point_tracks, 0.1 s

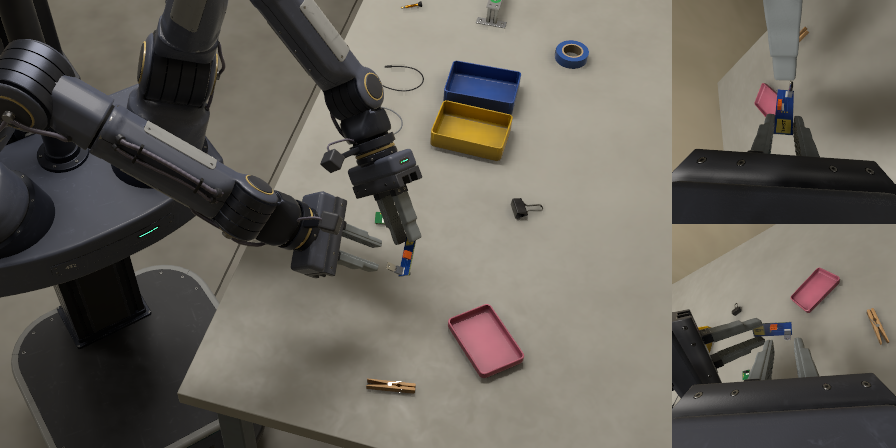R 49 44 1440, 76 29 58, -16 95 -28, 26. L 105 15 1489, 35 93 9, -55 13 82, 24. Camera 1275, -2 -64 -77
0: (304.7, 229.0, 1.371)
1: (371.2, 238.1, 1.446)
2: (366.5, 268.1, 1.434)
10: (377.2, 158.4, 1.479)
11: (396.0, 235.0, 1.507)
12: (413.9, 231.4, 1.471)

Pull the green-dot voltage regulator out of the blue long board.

0: (312.0, 232.0, 1.378)
1: (378.0, 240.9, 1.453)
2: (373.4, 270.7, 1.441)
10: (374.4, 157.1, 1.480)
11: (403.5, 231.0, 1.497)
12: (411.3, 228.8, 1.479)
